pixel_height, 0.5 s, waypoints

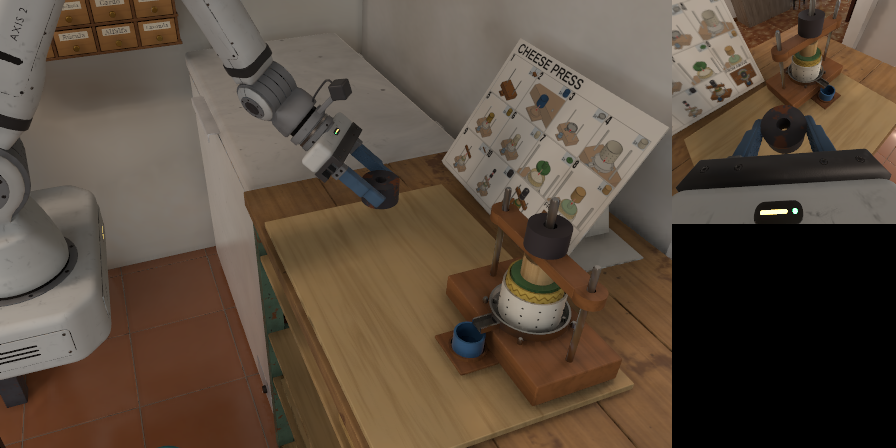R 64 507 805, 76 61 -23, -29 1 -96, 57. Camera 694, -1 58 81, 100 1 0

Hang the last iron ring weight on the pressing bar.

R487163289499504500490
